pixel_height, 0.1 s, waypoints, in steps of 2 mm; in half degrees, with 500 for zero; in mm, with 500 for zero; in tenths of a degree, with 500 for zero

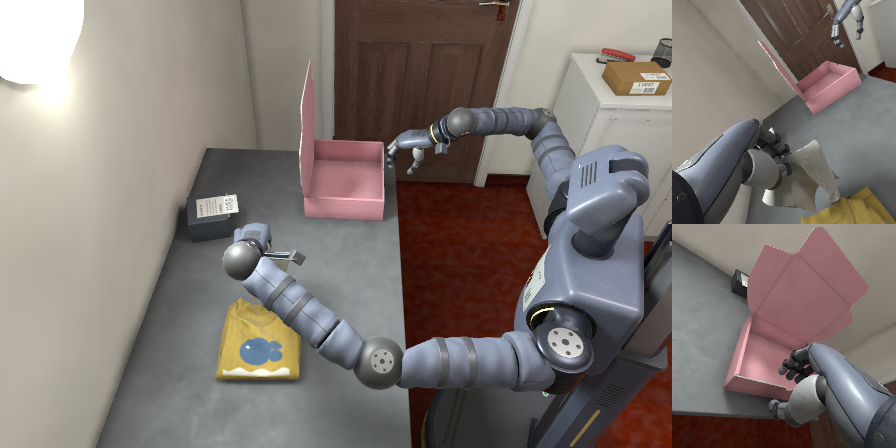R 192 914 1156, -16 98 6, -91 -17 37, 39, tips 15 20 124, 21 74 125, 4 74 125, -13 75 122, -28 76 109. L -156 888 797, -1 96 29, 2 29 -96, 0, tips 16 -42 123, 22 -56 126, 4 -53 125, -13 -49 122, -28 -50 110. Base. Camera 1879, 1 70 71, 100 -1 0

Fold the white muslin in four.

R400166483500499501499t500500500i500499500m500499500r500500500l500500500 L261256495501500500501t501487494i499512495m500503498r500499500l500499500 B500500499
